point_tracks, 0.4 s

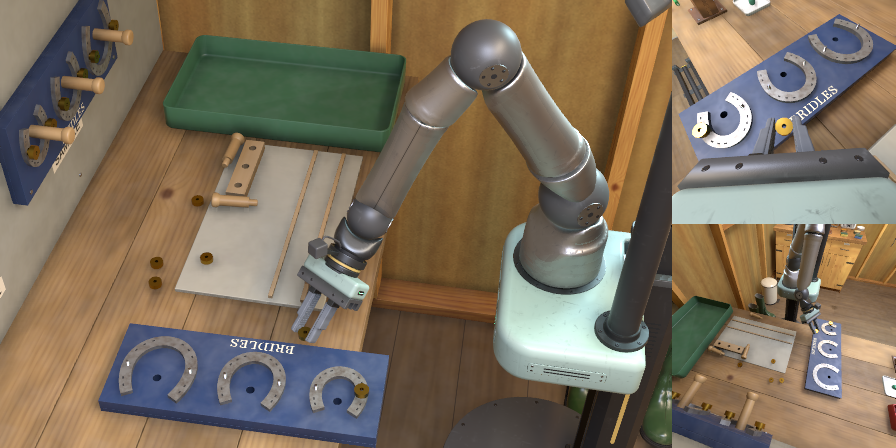R -51 180 1696, -48 87 13, -72 -48 50, 24. Base. Camera 1373, 0 -72 -69
0: (339.2, 268.2, 1.681)
1: (314.2, 336.3, 1.685)
2: (295.9, 322.6, 1.707)
base: (0.000, 0.000, 0.000)

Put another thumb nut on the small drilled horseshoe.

0: (341.5, 298.7, 1.630)
1: (319.0, 369.1, 1.633)
2: (308.1, 363.6, 1.642)
